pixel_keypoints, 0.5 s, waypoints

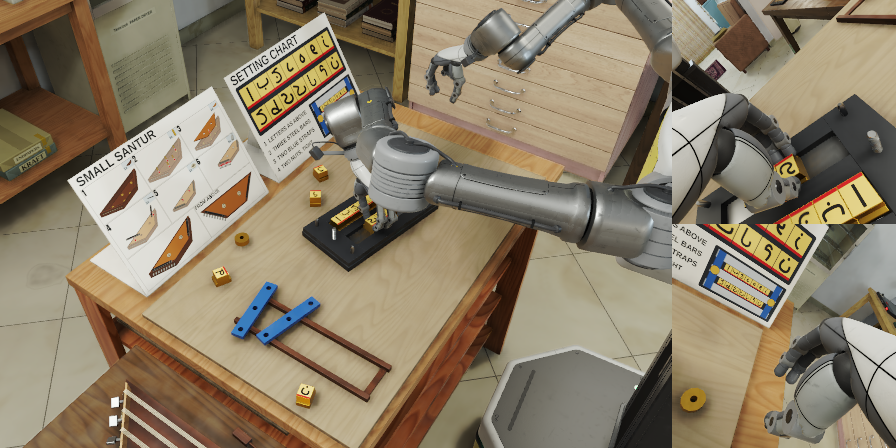R 269 -326 1598, 1 71 70, -68 -51 53, 40, tips 14 23 134, 26 79 135, 7 79 135, -11 43 71. L 80 -10 1399, 0 71 70, -68 -51 53, 20, tips 16 -33 133, 26 -70 135, 7 -70 135, -11 -46 60. Base. Camera 1843, 0 -72 -70

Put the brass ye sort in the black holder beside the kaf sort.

R611239500616312499596296501t500500500i500500500m500499500r500500500 L538426498528481499543498496t500501500i500498500m500498500r500500500 B500500500
